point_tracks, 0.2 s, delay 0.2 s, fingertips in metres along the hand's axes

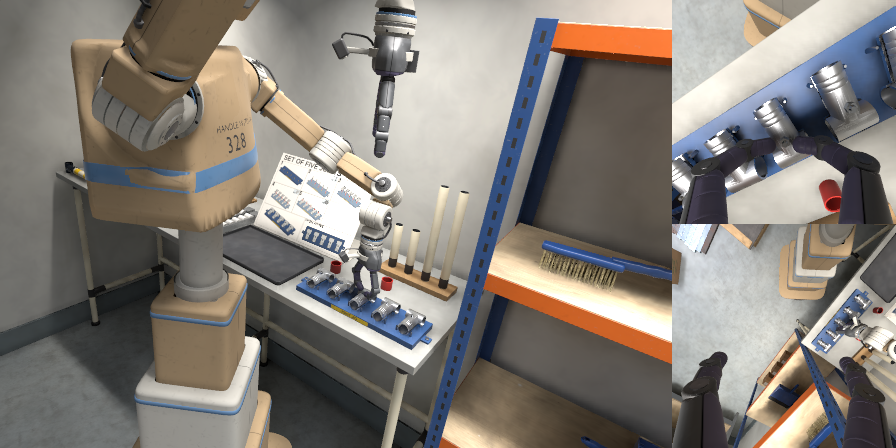R 68 -138 674, -11 91 39, 6 -38 92, 126, tips 0 -74 146, 0 74 147. L 75 193 1166, -11 91 39, -42 -40 82, 16, tips 0 17 130, 0 -16 130. Base. Camera 670, 10 -92 -39
0: (389.4, 56.0, 0.627)
1: (379.2, 146.6, 0.607)
2: (376.3, 128.4, 0.741)
3 thumb: (0.000, -0.074, 0.146)
4 index: (0.000, 0.074, 0.147)
10: (368.4, 254.5, 1.120)
11: (359.3, 289.6, 1.181)
12: (365.5, 296.7, 1.151)
13 thumb: (0.000, 0.017, 0.130)
14 index: (0.000, -0.016, 0.130)
base: (0.000, 0.000, 0.000)

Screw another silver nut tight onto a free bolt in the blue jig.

0: (389.5, 56.1, 0.627)
1: (379.3, 146.7, 0.607)
2: (376.4, 128.5, 0.741)
10: (368.7, 254.6, 1.119)
11: (360.2, 290.6, 1.177)
12: (364.9, 295.9, 1.155)
13 thumb: (0.000, 0.011, 0.130)
14 index: (0.000, -0.012, 0.131)
